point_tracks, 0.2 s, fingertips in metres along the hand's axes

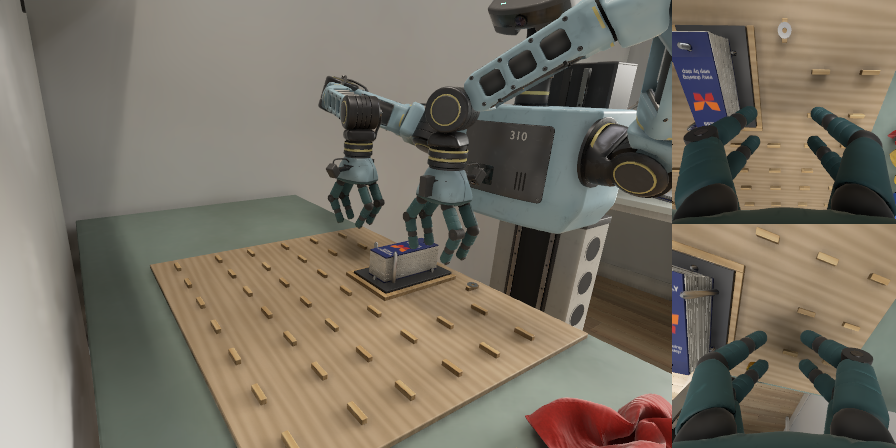R 41 -14 885, -3 95 31, -77 -22 60, 34, tips 19 -25 131, 19 25 131, -19 25 131, -19 -26 131. L 170 37 680, -3 95 31, 54 28 -80, 55, tips 19 35 131, 19 -36 131, -19 -36 131, -19 35 131. Base. Camera 357, 3 -95 -31
0: (356.5, 161.4, 0.847)
1: (363.8, 219.1, 0.869)
2: (344.1, 213.8, 0.901)
3 thumb: (0.019, -0.025, 0.131)
4 index: (0.019, 0.025, 0.131)
5 middle: (-0.019, 0.025, 0.131)
6 ring: (-0.019, -0.026, 0.131)
10: (444.4, 174.6, 0.643)
11: (453.5, 252.9, 0.650)
12: (420.5, 238.5, 0.710)
13 thumb: (0.019, 0.035, 0.131)
14 index: (0.019, -0.036, 0.131)
15 middle: (-0.019, -0.036, 0.131)
16 ring: (-0.019, 0.035, 0.131)
base: (0.000, 0.000, 0.000)

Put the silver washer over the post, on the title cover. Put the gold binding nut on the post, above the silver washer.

0: (360.5, 166.1, 0.837)
1: (370.1, 221.8, 0.875)
2: (344.9, 221.1, 0.874)
3 thumb: (0.019, -0.025, 0.130)
10: (444.5, 174.7, 0.642)
11: (453.8, 253.1, 0.649)
12: (420.6, 238.7, 0.709)
13 thumb: (0.019, 0.036, 0.131)
16 ring: (-0.019, 0.036, 0.131)
